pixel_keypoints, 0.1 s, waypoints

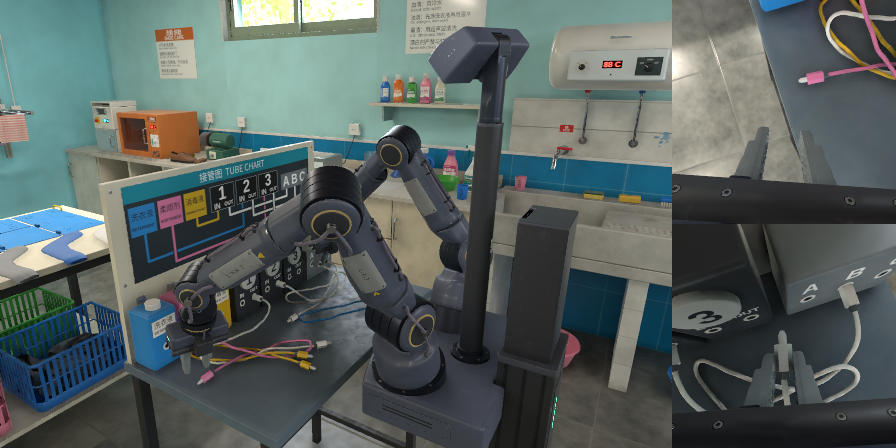R -56 125 1557, -29 76 58, 73 -22 65, 17. L -291 291 984, -19 81 56, 83 -18 54, 30. Base. Camera 691, -1 -95 -31

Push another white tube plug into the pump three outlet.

R488524504474566500478564495 L362647500 B500500500
